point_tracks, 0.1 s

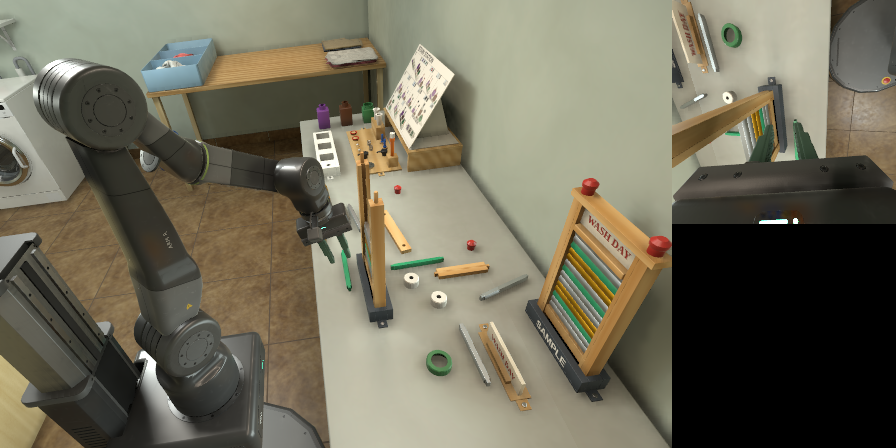R 7 70 901, 34 72 60, -93 33 13, 28. Base. Camera 814, -9 -78 -62
0: (318.8, 215.2, 0.829)
1: (347.8, 250.1, 0.898)
2: (328.2, 256.9, 0.904)
base: (0.000, 0.000, 0.000)

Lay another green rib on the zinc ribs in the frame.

0: (317.1, 214.5, 0.891)
1: (344.3, 247.0, 0.960)
2: (326.0, 253.3, 0.967)
